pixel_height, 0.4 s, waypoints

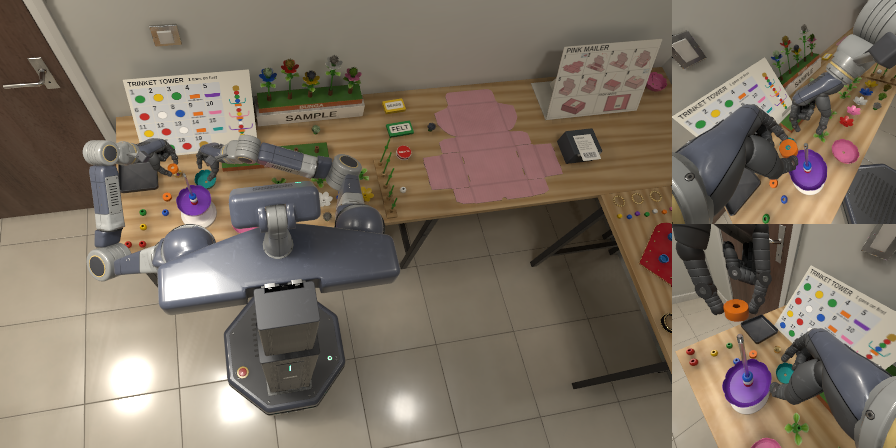R -297 1452 810, -32 91 -27, -64 0 77, 23, tips 15 20 125, 15 73 126, 7 43 74, -10 40 66, -22 39 59. L -380 1371 777, 40 91 -15, -34 0 -94, 16, tips 17 -24 125, 15 -65 126, 7 -44 67, -10 -41 60, -21 -41 54. Base. Camera 1685, 8 91 40, 100 -8 0

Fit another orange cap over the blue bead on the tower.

R204170233500500500499t500500500i500500500m500500500r500500500l500500500 L180168311500500500485t500494499i501506499m500500500r500500500l500500500
